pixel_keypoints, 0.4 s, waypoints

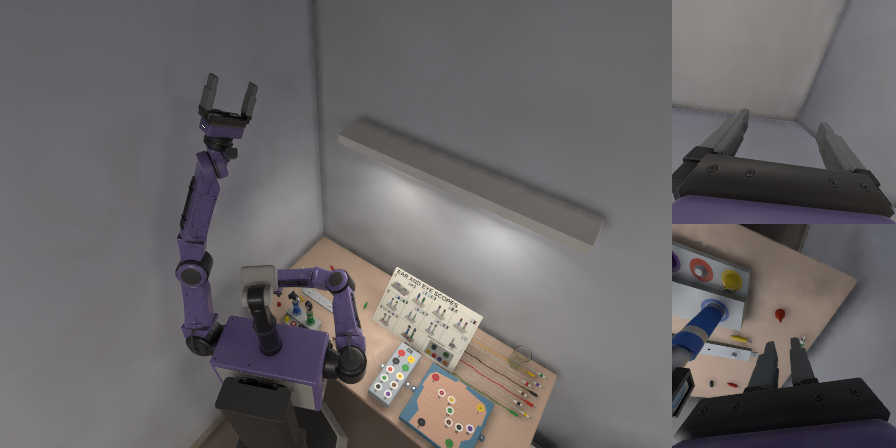R -273 313 1727, 5 44 90, -99 -10 10, 21. L -235 -319 874, 38 -82 -44, 67 -9 74, 94. Base. Camera 1577, -1 -68 -73

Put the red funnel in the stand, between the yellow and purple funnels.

R437603533446615531437613531 L385363500 B500500500
